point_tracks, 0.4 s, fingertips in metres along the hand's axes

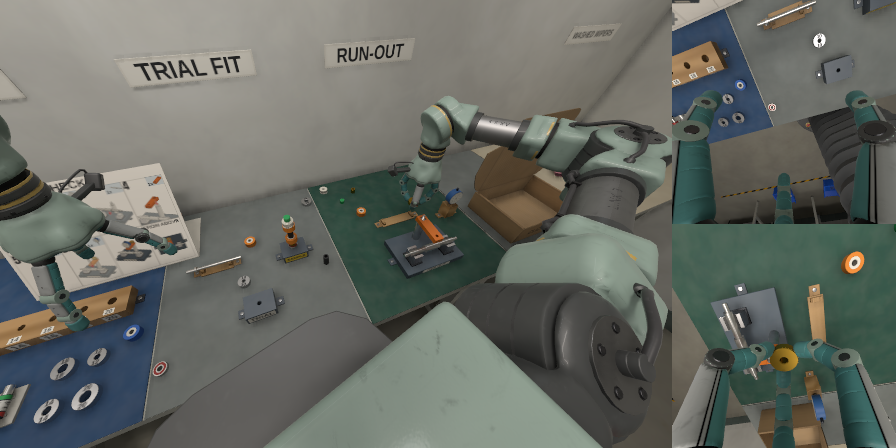R 233 -69 669, -1 68 74, 36 -69 63, 26, tips 0 -21 145, 18 10 145, -19 10 145. L -366 77 368, -1 68 73, 83 -40 38, 142, tips 0 82 147, 71 -41 147, -71 -41 147. Base. Camera 615, 0 -68 -73
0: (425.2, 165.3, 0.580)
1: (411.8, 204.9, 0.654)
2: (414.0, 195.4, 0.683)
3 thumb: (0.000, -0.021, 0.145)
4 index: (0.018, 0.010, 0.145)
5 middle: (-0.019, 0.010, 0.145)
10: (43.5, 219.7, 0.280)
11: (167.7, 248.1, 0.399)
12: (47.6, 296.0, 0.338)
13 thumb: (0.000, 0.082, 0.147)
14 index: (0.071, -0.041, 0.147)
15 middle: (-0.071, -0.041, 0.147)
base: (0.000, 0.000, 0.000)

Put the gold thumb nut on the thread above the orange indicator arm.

0: (440.6, 173.6, 0.579)
1: (427.4, 211.1, 0.656)
2: (425.7, 204.0, 0.677)
3 thumb: (0.000, -0.006, 0.138)
4 index: (0.000, 0.000, 0.134)
5 middle: (-0.001, 0.000, 0.135)
10: (43.7, 219.5, 0.281)
11: (167.7, 248.0, 0.400)
12: (47.8, 295.9, 0.338)
